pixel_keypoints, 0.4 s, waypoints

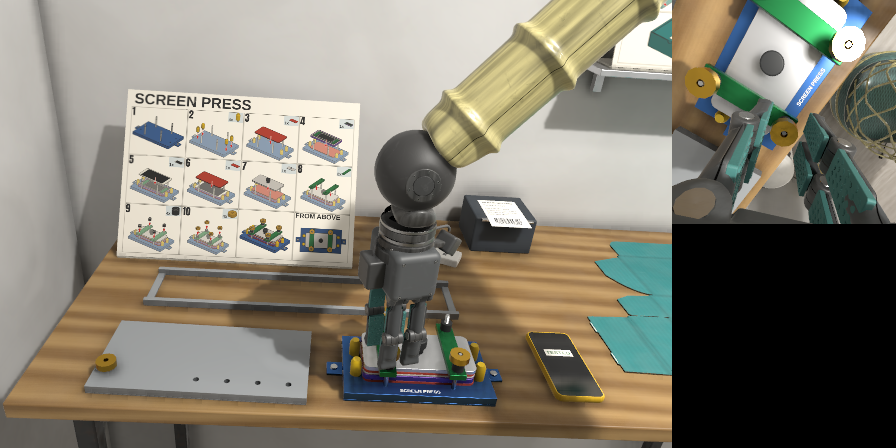R 70 148 703, -6 89 46, 30 45 -84, 33. Base. Camera 533, 7 -89 -46

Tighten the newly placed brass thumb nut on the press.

R567551500536662483575685517 B500500500
